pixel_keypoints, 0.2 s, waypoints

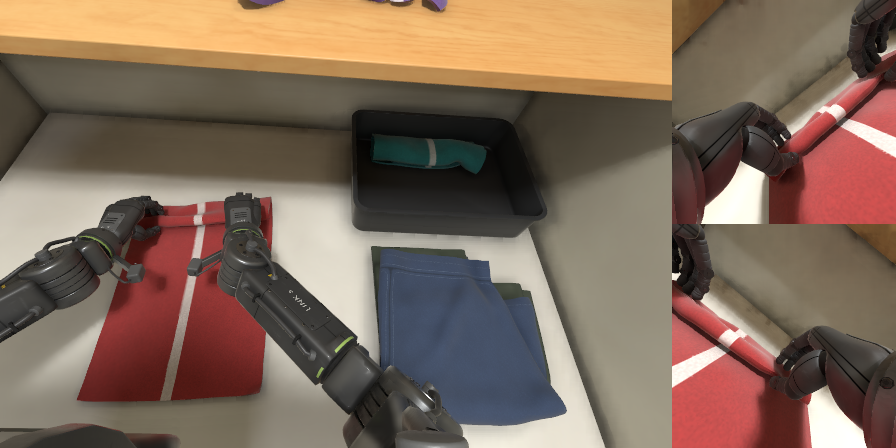R -202 -14 650, -23 9 97, -11 -99 6, 19, tips 13 25 104, 18 56 106, 3 56 105, -12 57 102, -24 60 93. L -358 -6 632, 6 8 99, -7 99 -8, 20, tips 14 -24 104, 18 -58 105, 3 -57 105, -11 -59 103, -25 -59 93. Base. Camera 590, 7 -52 -85

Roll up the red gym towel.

R394459507402513489399473509t500490500i499507499m500507500r501506500l501505499 L278466509316519488324478510t498510500i500495500m500493500r501496499l501496499 B500500500
